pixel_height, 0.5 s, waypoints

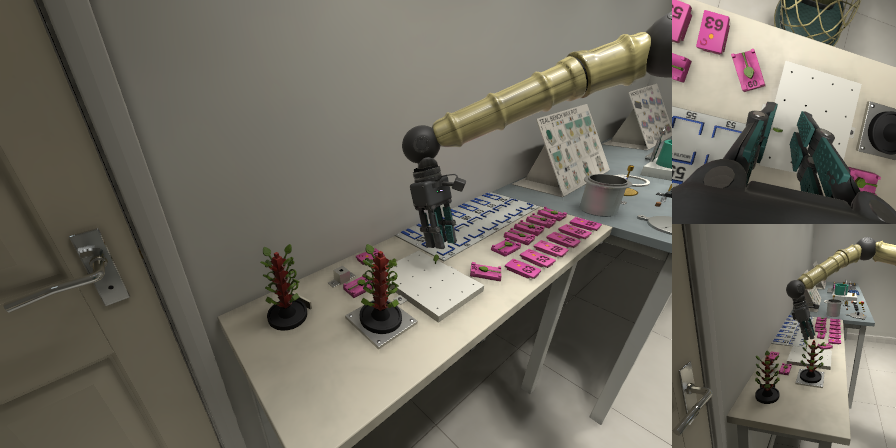R 229 406 676, 19 94 -29, -83 0 -55, 30. Camera 506, -3 46 89, 100 7 0

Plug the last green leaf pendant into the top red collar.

R438253052500497500500
